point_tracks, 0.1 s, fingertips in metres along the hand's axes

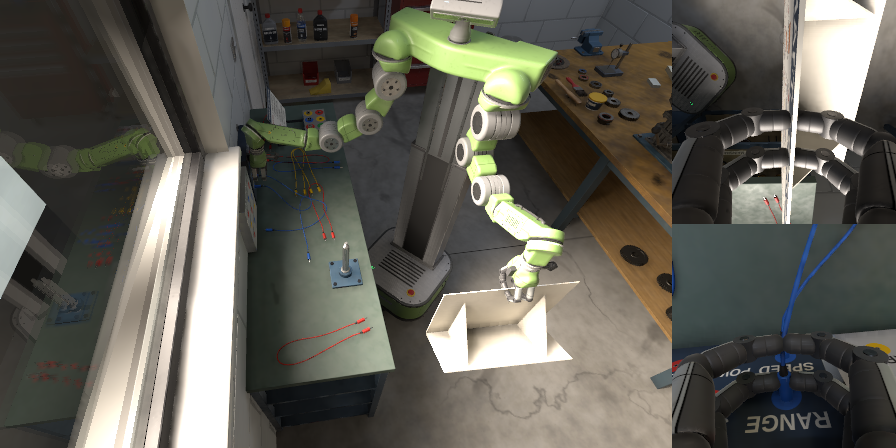R -334 -209 1631, -4 63 77, 7 77 -63, 0, tips 18 -6 129, 18 6 129, -18 11 129, -18 -10 129. L 537 205 1125, 1 63 77, 10 77 -63, 0, tips 18 13 129, 18 -2 128, -18 -2 129, -18 13 130. Base. Camera 1250, -1 -63 -78
0: (256.9, 155.5, 1.538)
1: (260.5, 174.8, 1.637)
2: (260.2, 177.9, 1.625)
3 thumb: (0.018, -0.006, 0.129)
4 index: (0.018, 0.006, 0.129)
5 middle: (-0.018, 0.011, 0.129)
6 ring: (-0.018, -0.010, 0.129)
10: (524.2, 268.6, 1.032)
11: (510.4, 292.4, 1.119)
12: (507.8, 286.6, 1.132)
13 thumb: (0.018, 0.013, 0.129)
14 index: (0.018, -0.002, 0.128)
15 middle: (-0.018, -0.002, 0.129)
16 ring: (-0.018, 0.013, 0.130)
base: (0.000, 0.000, 0.000)

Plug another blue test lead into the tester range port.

0: (257.4, 155.4, 1.538)
1: (260.9, 174.7, 1.637)
2: (260.6, 177.8, 1.624)
3 thumb: (0.018, -0.014, 0.129)
4 index: (0.018, 0.011, 0.128)
5 middle: (-0.018, 0.013, 0.128)
6 ring: (-0.018, -0.012, 0.128)
10: (524.6, 268.3, 1.032)
11: (510.6, 292.2, 1.118)
12: (508.0, 286.5, 1.131)
13 thumb: (0.018, 0.003, 0.122)
14 index: (0.018, 0.014, 0.115)
15 middle: (-0.018, 0.015, 0.113)
16 ring: (-0.018, -0.005, 0.118)
